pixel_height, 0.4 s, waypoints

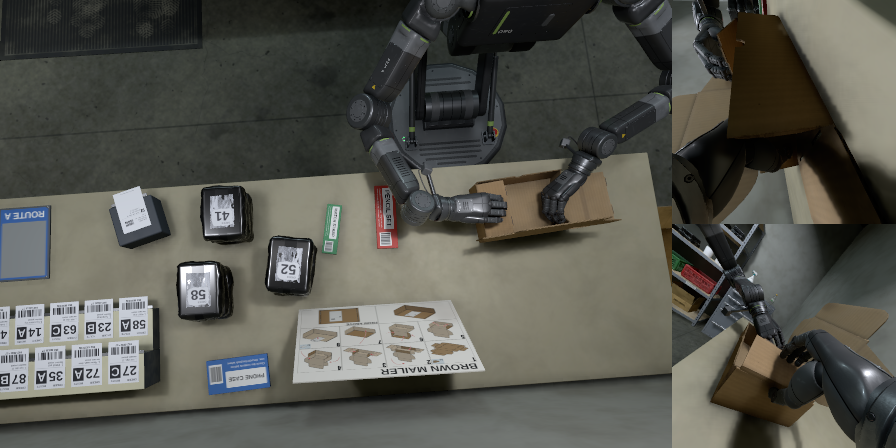R 397 1247 243, 61 79 2, 79 -61 3, 50, tips 15 14 125, 21 79 126, 4 79 125, -12 80 122, -28 82 109. L 606 1314 226, 18 60 -78, 95 10 29, 0, tips 15 -41 123, 22 -54 125, 5 -52 124, -12 -51 121, -27 -53 109. Base. Camera 1339, 0 99 15, 100 0 0

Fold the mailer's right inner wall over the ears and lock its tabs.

R486209072500500521496t501504500i500497500m500499500r500497500l500497500 L553218011496501500500t506460476i497524487m500510495r501504498l500501500 B500500500
